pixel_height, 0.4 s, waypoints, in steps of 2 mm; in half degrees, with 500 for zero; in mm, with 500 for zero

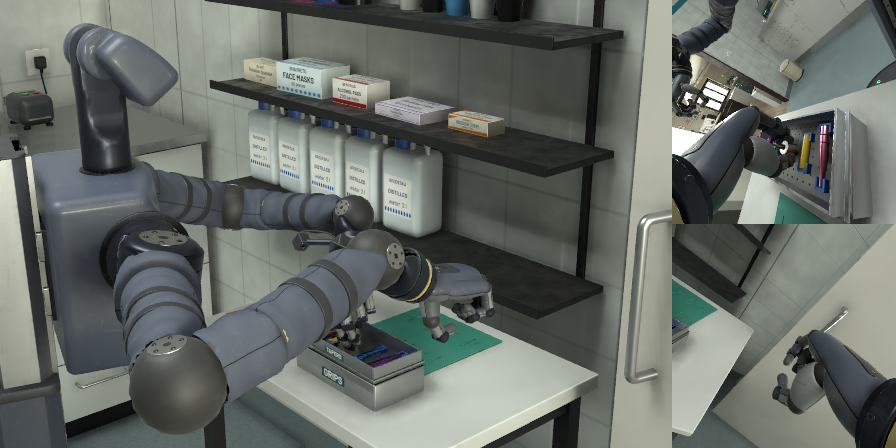R 161 566 1185, 27 94 21, 75 -34 56, 6, tips 18 32 106, 18 62 108, 7 43 74, -10 40 66, -21 39 59. L 17 718 1479, 20 95 -25, 29 19 94, 13, tips 15 -31 124, 25 -59 125, 6 -59 125, -10 -43 56, -22 -42 51. Camera 1589, -1 33 94, 100 2 0

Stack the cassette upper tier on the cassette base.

R462329511500500500501t500500500i500500500m500500500r500500500l500500500 L352335437500500500487t503479493i497514495m499509496r500500500l501501500
